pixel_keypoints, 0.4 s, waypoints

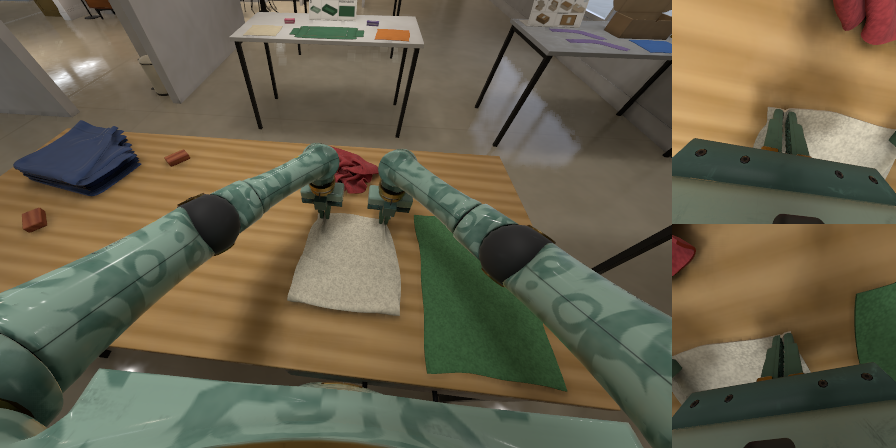R 142 -13 722, 1 55 83, 99 11 -8, 4. L -34 -30 734, 2 56 83, 99 11 -9, 6. Base. Camera 1422, 0 -60 -80

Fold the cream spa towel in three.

R553454504543492503548494504 L486445504491486504486484503 B500500500
